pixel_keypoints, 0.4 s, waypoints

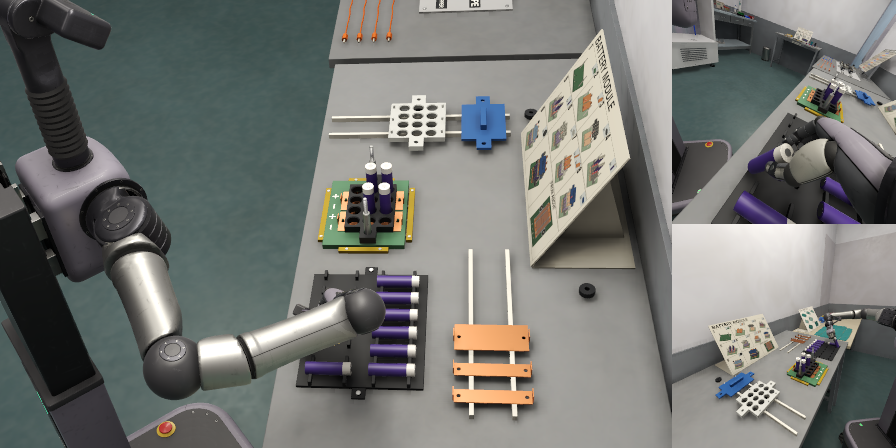R -34 175 1584, -42 64 65, 10 -67 73, 8, tips 13 25 104, 12 55 105, 6 37 56, -8 35 50. Base. Camera 1263, -9 -74 -67

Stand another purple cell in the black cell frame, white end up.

R508507524485580527488569523t501509497i502490497m500500497r500501497 B500500500
